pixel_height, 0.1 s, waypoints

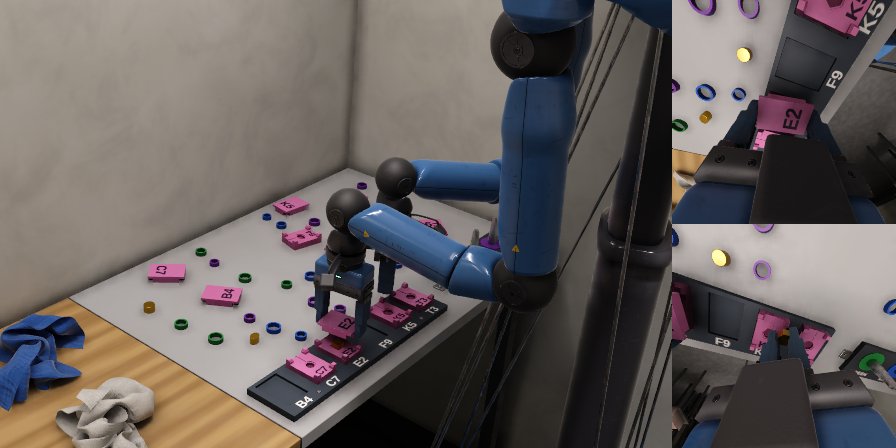R 143 898 1485, 0 100 1, 15 -1 99, 16. L 56 903 1355, 0 100 1, 87 0 -50, 68. Base. Camera 966, 2 46 89, 100 -5 0

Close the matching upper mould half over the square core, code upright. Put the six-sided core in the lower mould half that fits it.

R388295057498501500492 L339328058500517500497 B500500500
